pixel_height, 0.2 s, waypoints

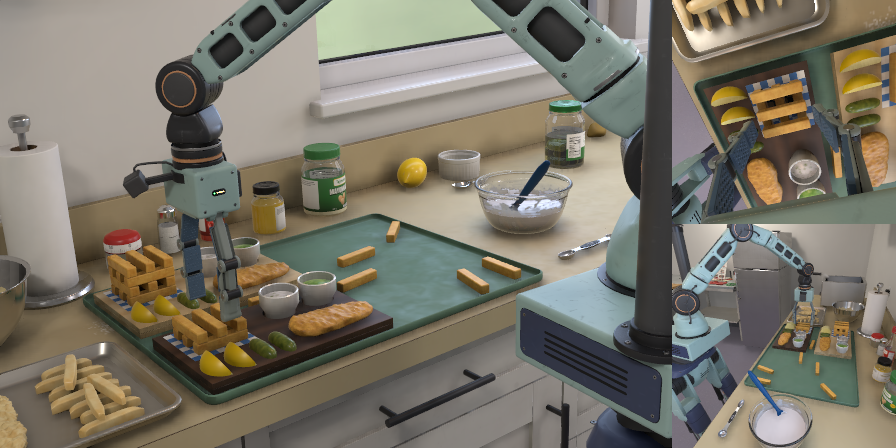R -191 462 1113, 0 100 0, -59 0 81, 83. Base. Camera 541, -2 32 95, 100 6 0

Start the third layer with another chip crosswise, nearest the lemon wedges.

R235278089500498500460 B500500500
